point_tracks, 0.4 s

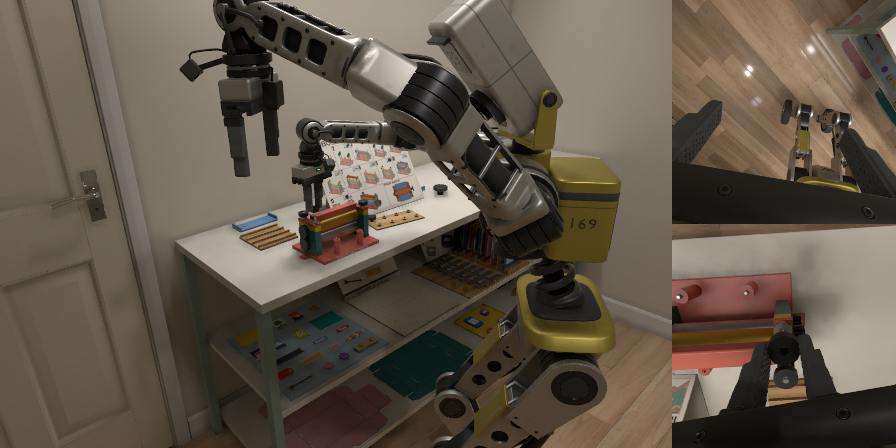R -62 -52 1341, 4 93 38, -65 31 -70, 27. L -119 -102 738, 4 92 38, 25 -38 89, 110. Base. Camera 622, -5 -92 -38
0: (310.5, 162.4, 1.296)
1: (318.6, 201.9, 1.358)
2: (307.1, 206.7, 1.325)
10: (248.6, 75.4, 0.693)
11: (272.7, 146.6, 0.796)
12: (239.6, 168.3, 0.680)
base: (0.000, 0.000, 0.000)

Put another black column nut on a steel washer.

0: (310.5, 163.2, 1.297)
1: (317.2, 203.2, 1.355)
2: (308.5, 206.8, 1.330)
10: (248.7, 75.3, 0.693)
11: (272.8, 146.6, 0.797)
12: (239.7, 168.3, 0.681)
